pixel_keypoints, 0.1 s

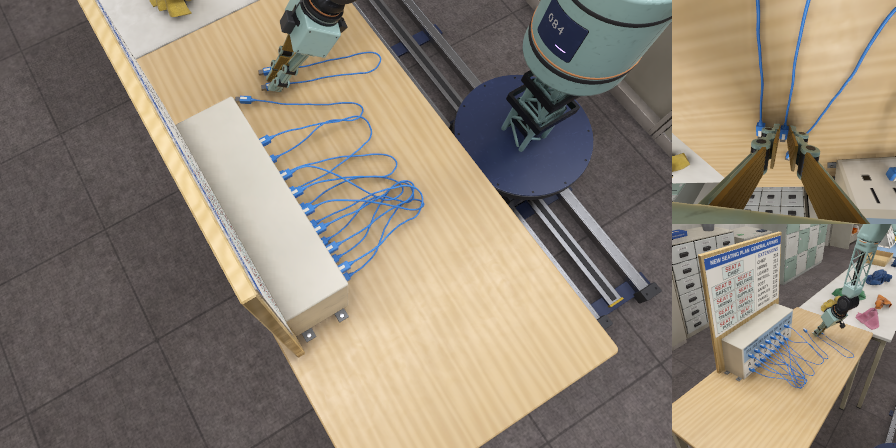R -146 -354 1257, -47 39 79, 20 92 -33, 15. Camera 1093, -2 -33 -94

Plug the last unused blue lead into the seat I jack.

R459233492439276491440286495
